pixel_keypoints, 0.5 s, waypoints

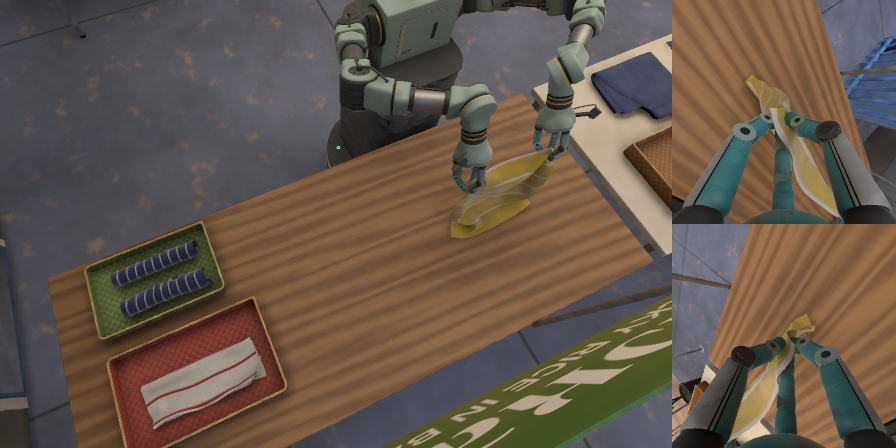R 365 -99 1045, 18 74 65, -37 -56 74, 0, tips 0 -6 148, 6 7 148, -4 7 148. L 599 -196 1087, 19 74 65, 36 56 -74, 0, tips 0 9 148, 6 -5 149, -4 -5 147. Base. Camera 1203, 1 -37 -93

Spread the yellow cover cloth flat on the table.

R619382566620440561613428573t500521487i476484482m522483481 L697335563695393558685384570t500479487i474517480m522515482 B500500500
